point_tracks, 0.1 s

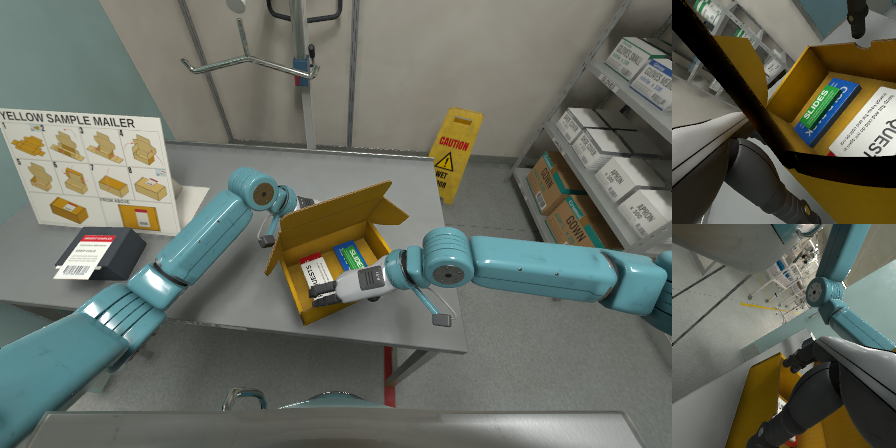R 16 145 524, -25 41 88, -96 2 -28, 96, tips 15 -10 124, 21 102 125, 4 104 125. L -51 22 652, -4 51 86, -95 25 -19, 96, tips 15 10 124, 22 -103 125, 4 -104 125. Base. Head 0 52. Camera 1452, 0 -61 -79
0: (363.4, 283.0, 0.418)
1: (369.9, 293.4, 0.540)
2: (314.1, 298.9, 0.508)
3: (0.015, -0.010, 0.124)
4: (0.021, 0.102, 0.125)
5: (0.004, 0.104, 0.125)
10: (312.6, 204.3, 0.548)
11: (291.1, 238.1, 0.641)
12: (336.4, 226.0, 0.663)
13: (0.015, 0.010, 0.124)
14: (0.022, -0.103, 0.125)
15: (0.004, -0.104, 0.125)
base: (0.000, 0.000, 0.000)
head: (-0.001, 0.909)

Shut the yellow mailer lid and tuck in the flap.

0: (361.4, 285.7, 0.424)
1: (371.4, 292.9, 0.546)
2: (317.5, 308.1, 0.512)
3: (0.016, -0.010, 0.124)
4: (0.021, 0.104, 0.126)
13: (0.015, 0.009, 0.124)
14: (0.021, -0.104, 0.125)
